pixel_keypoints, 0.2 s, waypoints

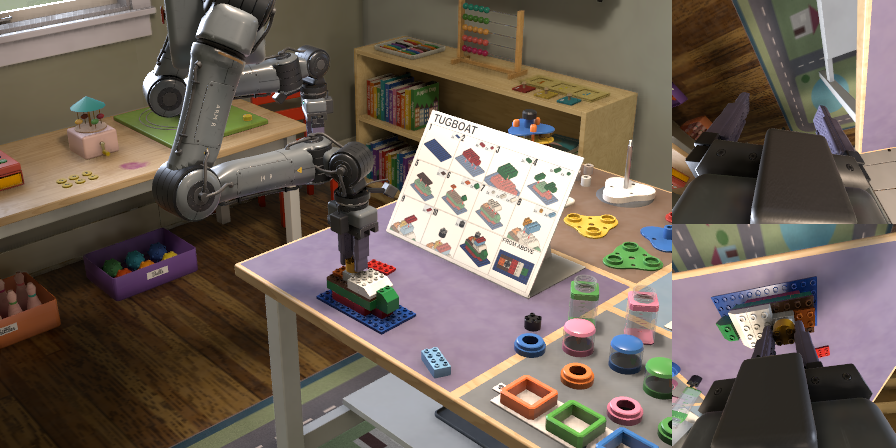R 36 73 1815, 4 90 43, -67 -30 68, 30. L -51 -205 2292, 3 90 44, 17 42 -89, 94. Base. Camera 952, -3 -90 -44

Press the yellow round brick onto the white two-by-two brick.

R515475501519559507513554496 L477309500 B500500500
